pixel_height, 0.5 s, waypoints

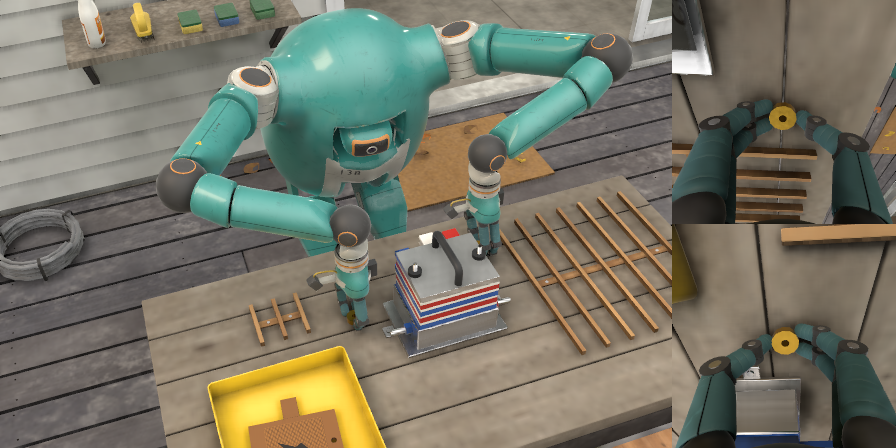R -23 1129 967, 0 100 0, -32 0 95, 23, tips 0 -21 146, 12 20 147, -12 20 146. L 238 1129 1149, 1 100 -1, -30 1 95, 24, tips 0 21 146, 12 -20 147, -12 -20 146. Base. Camera 1146, -3 68 74, 100 5 0

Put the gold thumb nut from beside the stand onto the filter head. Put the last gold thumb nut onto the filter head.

R354300058500499500480t500521491i500481493m500483494 L480226069499493500479t500475489i500522491m500519492 B500500500
